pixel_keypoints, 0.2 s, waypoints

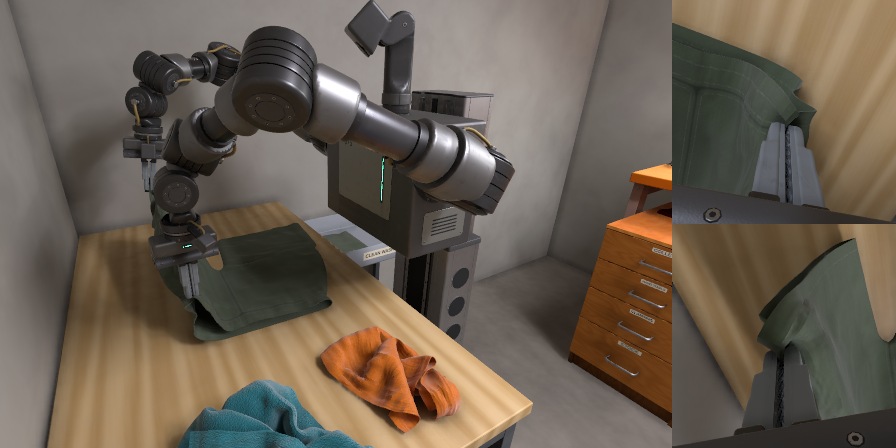R -491 -103 988, -12 95 30, 91 -2 42, 3. L -284 129 735, -2 92 39, -83 20 -52, 2. Base. Camera 1320, 0 -92 -39

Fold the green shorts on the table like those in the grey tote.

R319366501317434506324435503 L348509501351595500365589502 B500500500
